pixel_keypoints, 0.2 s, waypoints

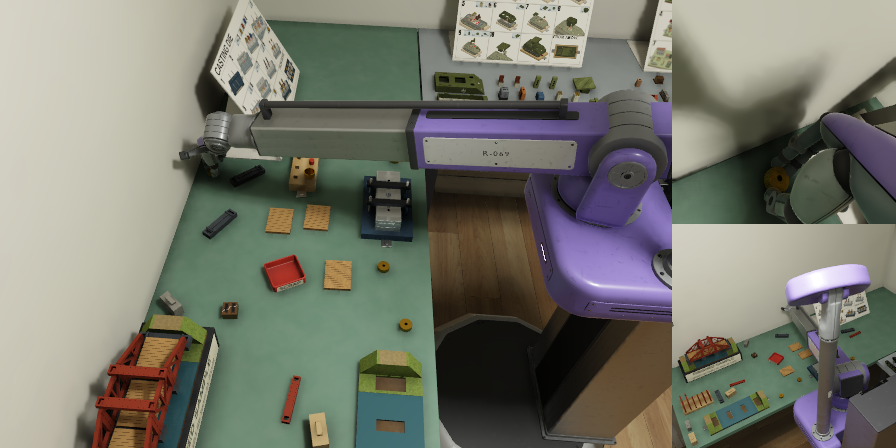R -318 -141 1392, -2 66 75, -43 -68 59, 18, tips 15 31 122, 24 65 123, 7 63 123, -8 31 75, -17 31 66. Base. Camera 975, 2 -66 -75

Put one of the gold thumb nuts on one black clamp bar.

R368355490378416494374407488t501510497i499494499m500495498r500499496l502500496 B500500500
